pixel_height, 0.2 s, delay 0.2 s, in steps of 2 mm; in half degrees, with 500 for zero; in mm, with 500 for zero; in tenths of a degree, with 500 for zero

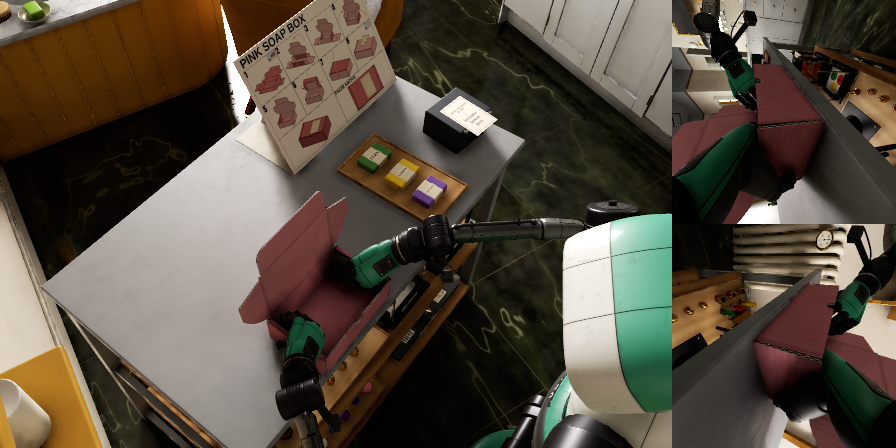R 14 1137 725, -58 60 55, -61 12 -78, 3, tips 15 35 124, 24 54 125, 3 53 124, -13 52 121, -27 52 109. L -105 1132 560, -56 66 49, -61 7 -79, 18, tips 15 -31 124, 21 -66 125, 4 -63 126, -13 -59 123, -27 -56 110. Base. Camera 1904, -1 81 59, 100 1 0

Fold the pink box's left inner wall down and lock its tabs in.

R347270377500500499497t505538481i495482491m501492496r501497498l500500500 L284338386504500495482t505465484i499520493m500514494r502509495l500496499 B500500500
